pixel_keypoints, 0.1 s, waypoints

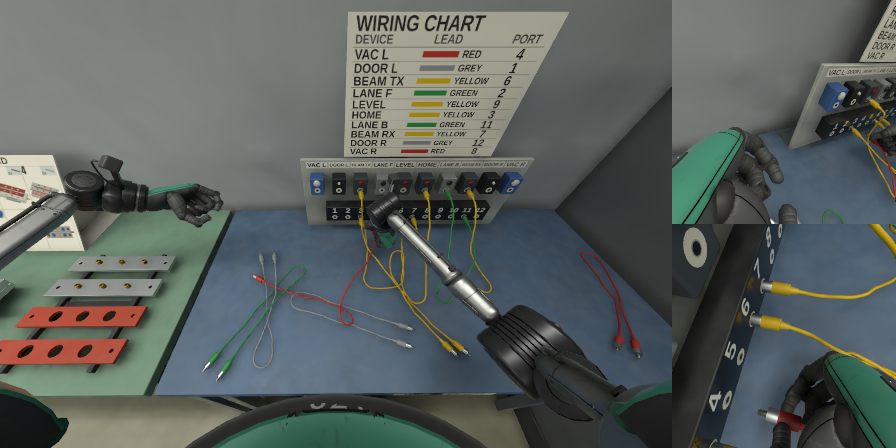R 118 25 720, -43 15 89, 84 42 34, 2, tips 18 34 106, 19 56 108, 6 45 62, -10 43 56, -22 42 51. L -291 -19 545, 73 60 31, -24 66 -71, 11, tips 17 -28 106, 17 -66 108, 6 -43 74, -10 -40 66, -22 -39 60. Base. Head 0 45. Camera 595, 0 -70 -72

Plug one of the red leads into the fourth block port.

R560496513534504513537506509t502518489i504482488m500500500r500499500l500500500 L333439500375495495385480504t500501500i500500500m500500500r500500500l500500500 B500500500 E500499
